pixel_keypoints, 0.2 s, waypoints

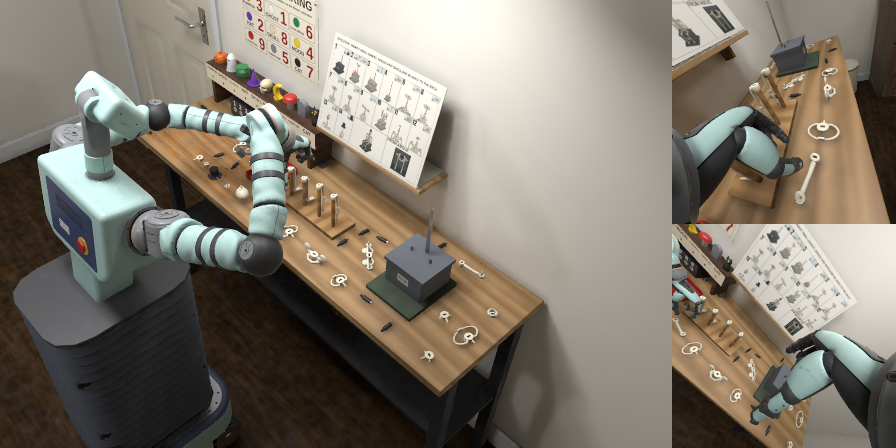R -93 -139 1603, -1 73 68, 72 -47 51, 61, tips 13 -11 103, 13 89 104, 5 37 63. L -186 -103 2031, -8 93 37, -98 -14 13, 16, tips 13 -20 104, 13 -59 105, 5 -37 62. Base. Camera 1409, 1 -73 -68

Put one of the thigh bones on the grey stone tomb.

R459353500450423501472404499t500500500i501500500m500500500 L447406513437459512451463510t500500500i500500500m499500500 B500500500
